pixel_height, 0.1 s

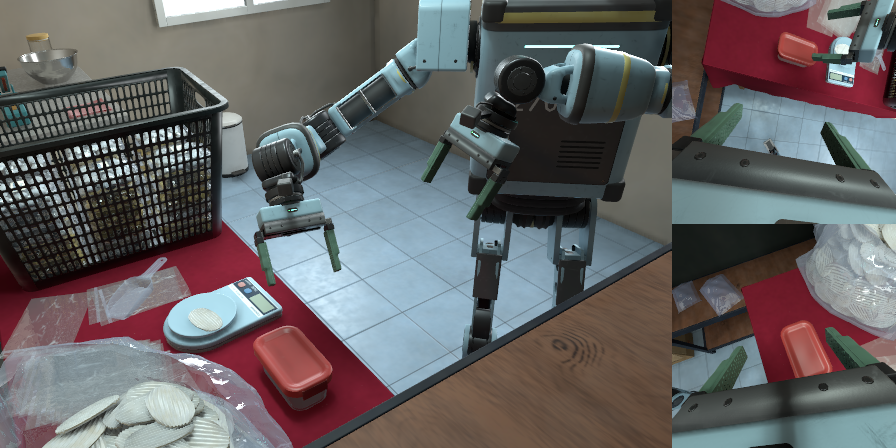R -83 552 799, 22 73 -65, -92 -7 -38, 110. L 172 430 835, -47 88 -9, -50 -18 85, 110. Camera 782, -2 50 87, 100 5 0

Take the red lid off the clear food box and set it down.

R303299185504490498500 L437217301495510511500
